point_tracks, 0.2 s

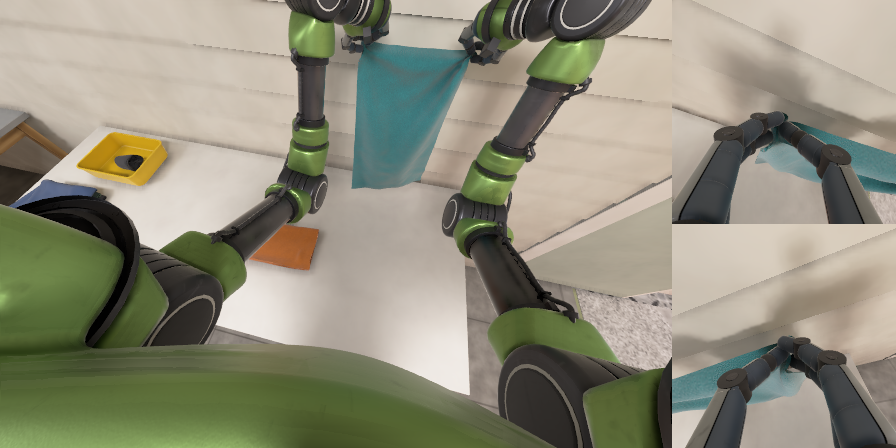R 302 -381 490, 15 -34 93, 91 40 0, 0, tips 0 -4 146, 12 2 147, -12 11 146. L 71 -421 513, 15 -33 93, 98 -7 -19, 0, tips 0 3 145, 12 -9 148, -12 -18 145. Base. Camera 1610, 0 -48 -88
0: (503.1, 21.7, 0.378)
1: (468.7, 47.1, 0.490)
2: (477.1, 50.8, 0.490)
3: (0.000, -0.004, 0.146)
4: (0.012, 0.002, 0.147)
5: (-0.012, 0.011, 0.146)
10: (364.5, 10.3, 0.401)
11: (370.6, 38.1, 0.511)
12: (361.8, 40.1, 0.515)
13: (0.000, 0.003, 0.145)
14: (0.012, -0.009, 0.148)
15: (-0.012, -0.018, 0.145)
base: (0.000, 0.000, 0.000)

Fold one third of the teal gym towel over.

0: (502.9, 21.8, 0.378)
1: (468.6, 47.2, 0.490)
2: (476.9, 50.9, 0.490)
3: (0.000, 0.006, 0.142)
4: (0.012, -0.006, 0.144)
5: (-0.012, 0.004, 0.144)
10: (364.4, 10.4, 0.401)
11: (370.5, 38.2, 0.511)
12: (361.8, 40.2, 0.515)
13: (0.000, -0.006, 0.141)
14: (0.012, 0.003, 0.144)
